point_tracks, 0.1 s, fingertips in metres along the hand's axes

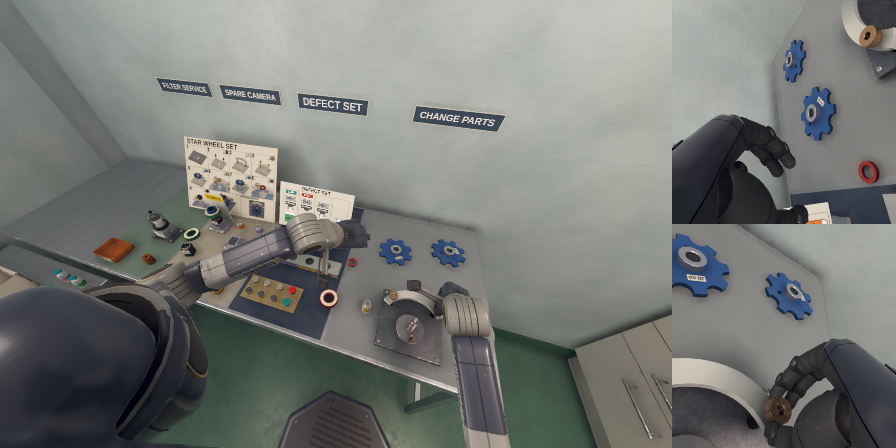R 292 236 634, 0 68 74, 58 -60 55, 16, tips 15 30 124, 24 62 125, 6 61 125, -10 41 57, -22 41 52. L 39 56 662, -8 16 98, -99 10 -9, 35, tips 15 -22 125, 24 -72 125, 7 -72 125, -10 -40 66, -21 -39 60. Base. Camera 1575, 0 -68 -73
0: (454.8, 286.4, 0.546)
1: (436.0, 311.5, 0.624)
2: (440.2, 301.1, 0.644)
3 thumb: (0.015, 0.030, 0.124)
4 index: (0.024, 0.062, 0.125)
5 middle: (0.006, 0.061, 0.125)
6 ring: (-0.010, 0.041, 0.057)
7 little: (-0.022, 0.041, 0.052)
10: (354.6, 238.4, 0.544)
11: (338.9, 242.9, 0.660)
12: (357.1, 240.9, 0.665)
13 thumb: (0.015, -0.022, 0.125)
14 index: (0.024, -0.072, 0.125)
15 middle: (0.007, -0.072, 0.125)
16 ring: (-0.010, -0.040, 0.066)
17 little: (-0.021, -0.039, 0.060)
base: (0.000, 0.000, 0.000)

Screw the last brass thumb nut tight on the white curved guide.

0: (453.9, 286.0, 0.547)
1: (435.5, 308.2, 0.631)
2: (440.4, 303.9, 0.639)
3 thumb: (0.018, 0.049, 0.118)
4 index: (0.023, 0.054, 0.122)
5 middle: (0.006, 0.053, 0.121)
6 ring: (-0.010, 0.043, 0.056)
7 little: (-0.022, 0.042, 0.051)
10: (354.7, 238.4, 0.544)
11: (338.9, 243.0, 0.660)
12: (357.2, 241.0, 0.665)
16 ring: (-0.010, -0.039, 0.065)
